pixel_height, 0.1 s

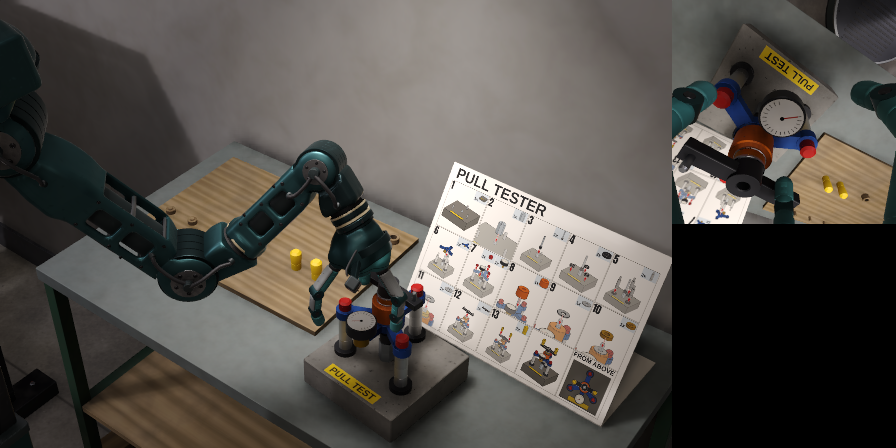R 27 1047 1160, 0 100 0, -79 0 61, 117, tips 0 -67 152, 58 33 153, -58 33 153. Base. Camera 1271, -1 61 79, 100 1 0

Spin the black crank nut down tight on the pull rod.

R361303224500500500507t500500500i500501500m491506498 B500500500
